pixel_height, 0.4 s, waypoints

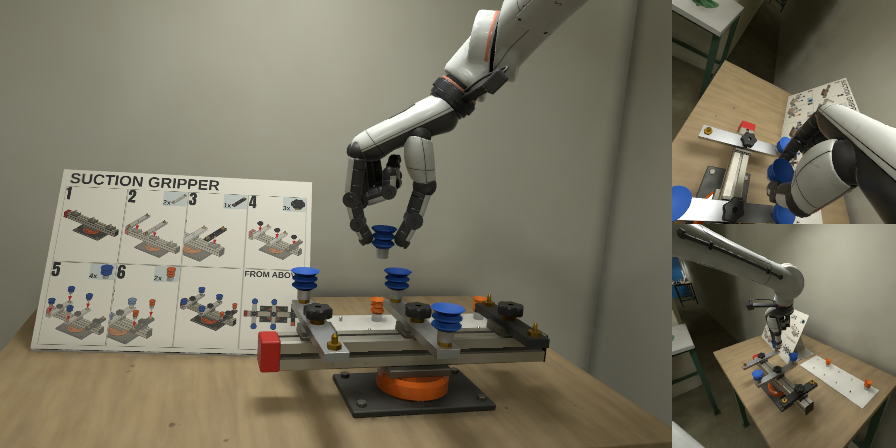R 74 139 809, 1 100 1, -100 1 10, 16, tips 22 40 177, 22 90 178, 10 64 89, -14 60 80, -31 59 72. Base. Camera 363, 1 16 99, 100 -6 0

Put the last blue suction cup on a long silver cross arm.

R336262204499494501486t501506498i501494499m500500500r500500500l501500501 B500500500
